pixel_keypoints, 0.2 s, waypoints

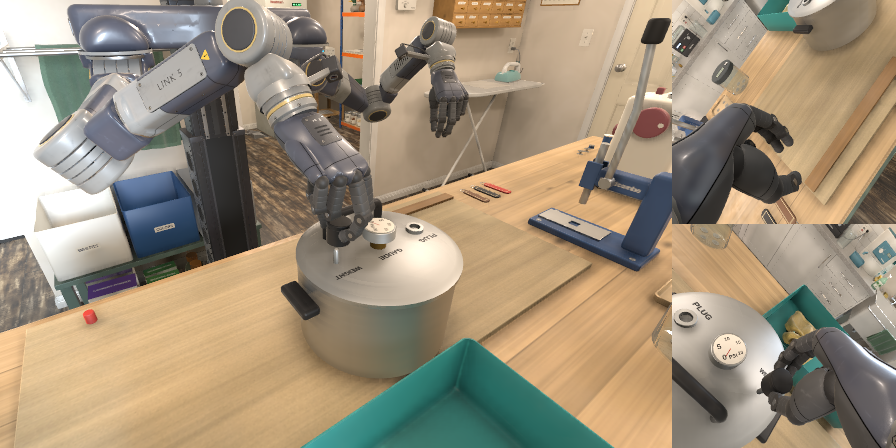R 2 0 455, -1 87 50, 75 33 -57, 23, tips 15 29 124, 24 67 125, 7 66 125, -10 43 56, -22 42 51. L 257 -239 899, -1 86 51, -16 -50 85, 31, tips 15 -24 124, 24 -70 126, 6 -70 126, -10 -40 66, -21 -39 60. Base. Camera 450, 0 -86 -50

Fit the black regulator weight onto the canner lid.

R500372516491503505507513524t501515496i499492498m500493497r500500500l500500500 L608281500595352503605363496t500499500r500500499l499500499 B500500500
